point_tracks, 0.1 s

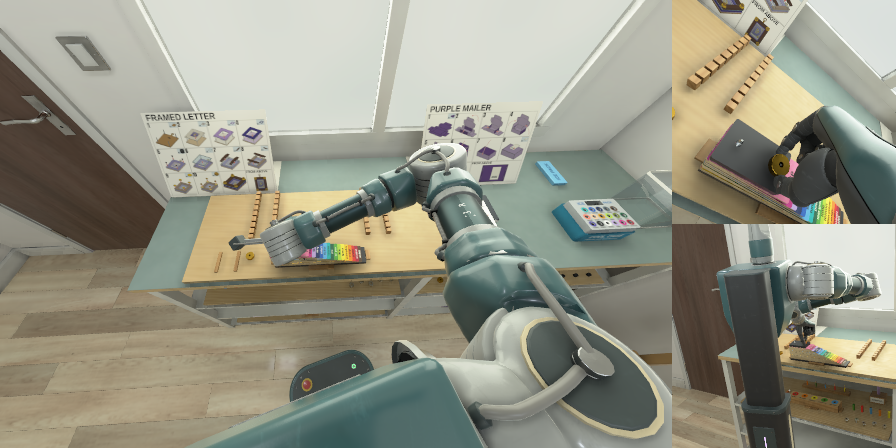R -122 58 650, 0 56 83, -6 -83 56, 9, tips 7 30 124, 18 62 125, 6 45 69, -10 42 62, -22 41 56. Base. Head -18 56. Camera 1466, 0 -56 -83
0: (285.6, 219.3, 0.550)
1: (292.9, 247.3, 0.642)
2: (293.4, 238.5, 0.658)
3: (0.007, 0.030, 0.124)
4: (0.018, 0.062, 0.125)
5: (0.006, 0.045, 0.069)
6: (-0.010, 0.042, 0.062)
7: (-0.022, 0.041, 0.056)
base: (0.000, 0.000, 0.000)
head: (-0.319, 0.977)

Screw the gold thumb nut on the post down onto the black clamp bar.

0: (285.7, 219.3, 0.550)
1: (293.0, 245.9, 0.644)
2: (293.4, 239.9, 0.655)
3: (0.015, 0.041, 0.121)
4: (0.017, 0.052, 0.122)
